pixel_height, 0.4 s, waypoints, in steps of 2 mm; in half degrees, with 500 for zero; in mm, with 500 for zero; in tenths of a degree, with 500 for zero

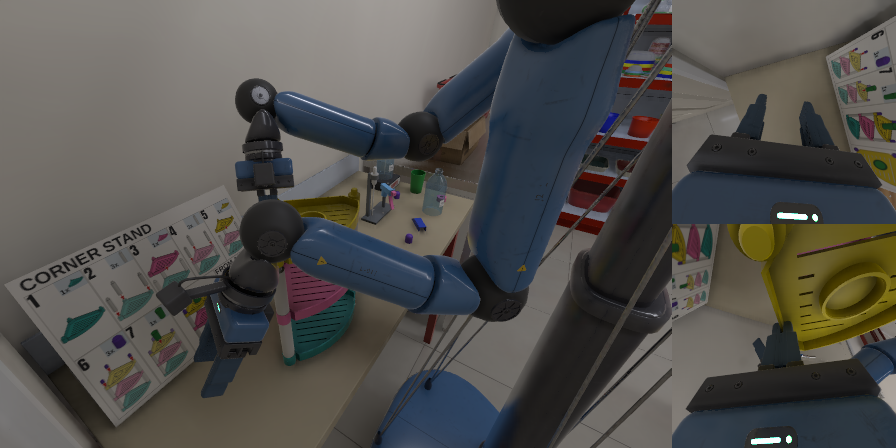R -116 320 476, 9 88 -46, 98 0 17, 2. L -174 407 261, -44 86 -24, -49 0 87, 48. Base. Camera 1460, 0 54 84, 100 0 0

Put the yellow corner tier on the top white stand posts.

R271234564500500500498 L209369527 B500500500
